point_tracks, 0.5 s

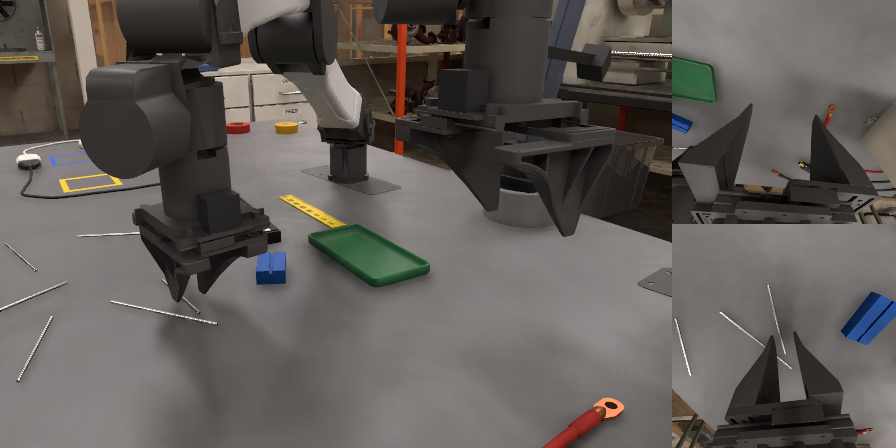R -142 59 540, 1 94 35, 79 -23 57, 24. L 158 -12 462, 0 95 31, 52 26 -81, 75. Camera 256, -1 -94 -34
0: (172.9, 163.2, 0.498)
1: (165.4, 291.5, 0.528)
2: (208.4, 278.2, 0.553)
10: (544.9, 55.5, 0.425)
11: (578.3, 223.3, 0.423)
12: (484.9, 195.1, 0.500)

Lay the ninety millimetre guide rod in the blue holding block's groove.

0: (168.3, 168.8, 0.499)
1: (172.2, 293.5, 0.534)
2: (191.9, 287.5, 0.545)
10: (545.0, 55.4, 0.425)
11: (578.2, 223.2, 0.423)
12: (484.8, 195.0, 0.500)
